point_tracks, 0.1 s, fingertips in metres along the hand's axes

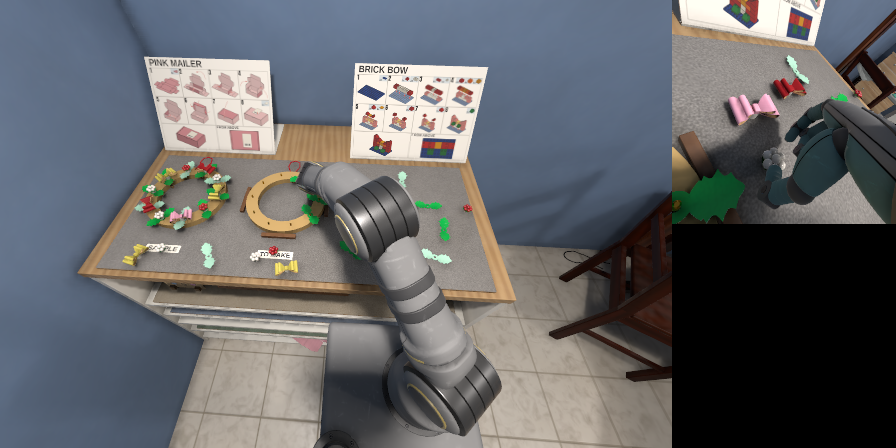R 29 -65 804, -6 44 90, 94 -28 20, 19, tips 14 17 90, 14 62 91, 5 36 62. Base. Camera 1502, 0 -58 -81
0: (348.8, 178.9, 0.697)
1: (338.6, 203.6, 0.800)
2: (350.6, 200.2, 0.808)
3 thumb: (0.014, 0.017, 0.090)
4 index: (0.014, 0.062, 0.091)
5 middle: (0.005, 0.036, 0.062)
base: (0.000, 0.000, 0.000)

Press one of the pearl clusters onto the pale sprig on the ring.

0: (348.6, 183.3, 0.710)
1: (338.6, 206.9, 0.814)
2: (350.3, 203.6, 0.822)
3 thumb: (0.014, 0.019, 0.090)
4 index: (0.014, 0.061, 0.091)
